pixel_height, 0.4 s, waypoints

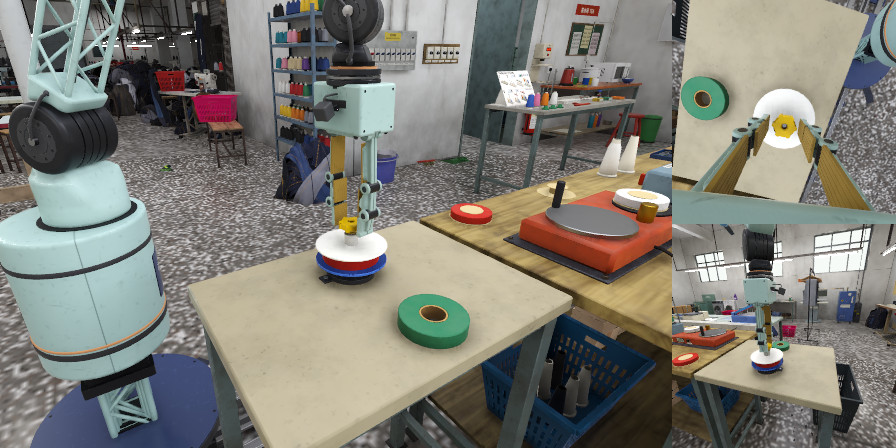R 29 282 673, 0 100 0, -65 0 76, 58. Camera 402, 0 40 92, 100 0 0

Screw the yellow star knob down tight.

R351216119500425500500
